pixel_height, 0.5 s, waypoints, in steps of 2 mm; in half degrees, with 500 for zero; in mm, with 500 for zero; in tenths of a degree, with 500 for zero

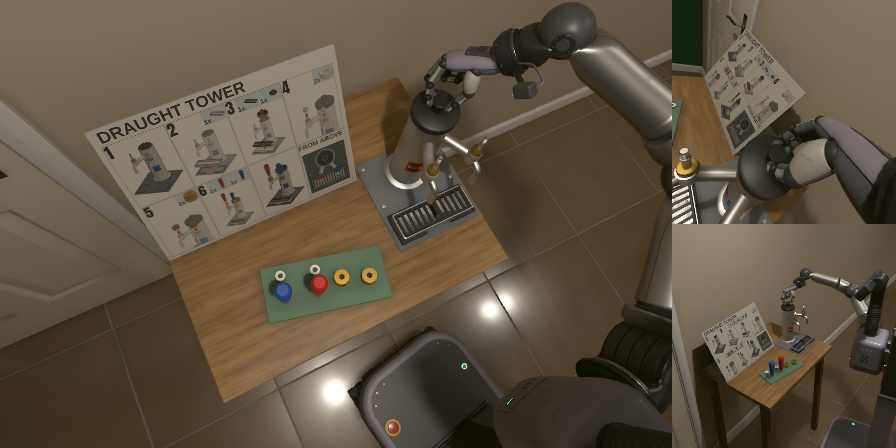R 213 606 413, -19 94 -28, -83 0 56, 15, tips 12 25 104, 22 53 105, 5 52 104, -8 36 47. Base. Camera 1668, 6 95 31, 100 -7 0

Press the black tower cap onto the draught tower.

R440100533500500500505t500497500i500503500m500503501r500500500 B500500500
